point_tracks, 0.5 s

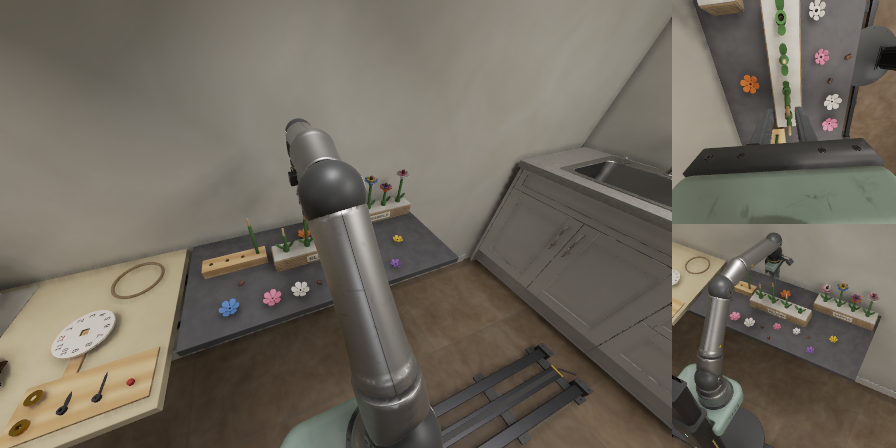R -99 -72 750, 0 77 63, 36 59 -72, 31. Base. Camera 665, 0 -78 -63
0: (302.1, 168.2, 0.675)
1: (303.6, 197.7, 0.769)
2: (307.5, 205.5, 0.732)
base: (0.000, 0.000, 0.000)

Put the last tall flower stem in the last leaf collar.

0: (251.5, 172.9, 0.659)
1: (259.2, 202.4, 0.753)
2: (261.0, 210.6, 0.717)
